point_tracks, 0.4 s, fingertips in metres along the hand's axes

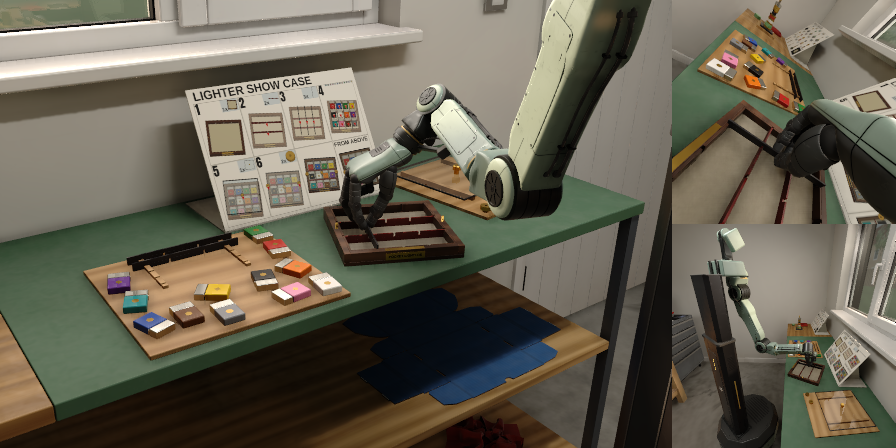R 60 -9 1498, -10 91 40, -98 -1 -21, 0, tips 19 48 149, 31 65 149, 8 65 150, -14 51 67. Base. Camera 629, 1 -92 -40
0: (372.2, 161.4, 1.450)
1: (370.0, 218.3, 1.501)
2: (360.3, 218.2, 1.496)
3 thumb: (0.019, 0.048, 0.149)
4 index: (0.031, 0.065, 0.149)
5 middle: (0.008, 0.065, 0.150)
6 ring: (-0.014, 0.051, 0.067)
base: (0.000, 0.000, 0.000)

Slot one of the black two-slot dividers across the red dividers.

0: (371.8, 162.1, 1.453)
1: (370.1, 219.1, 1.502)
2: (360.4, 219.0, 1.498)
3 thumb: (0.020, 0.061, 0.144)
4 index: (0.030, 0.060, 0.147)
5 middle: (0.007, 0.060, 0.147)
